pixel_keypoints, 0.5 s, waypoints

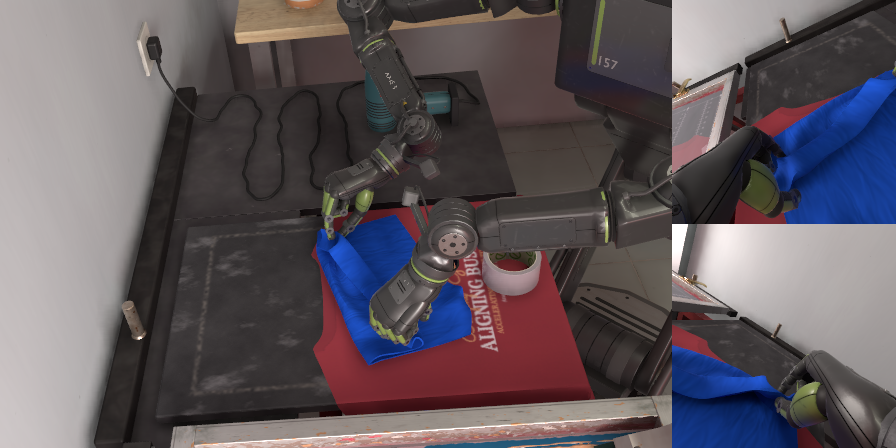R 2 16 1336, -26 89 38, -91 -10 -39, 0, tips 13 40 123, 16 56 125, 7 45 62, -10 43 56, -22 41 51. L 106 154 1187, 25 57 78, 89 -45 4, 28, tips 15 -16 125, 15 -76 125, 6 -43 74, -10 -40 66, -21 -39 60. Camera 946, -8 -74 -66

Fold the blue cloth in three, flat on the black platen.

R519418500t503510497i502489496m500500501r500499500l500500500 L564577496591627496566647496t500500500i500499501m500500500r500500500l500500500
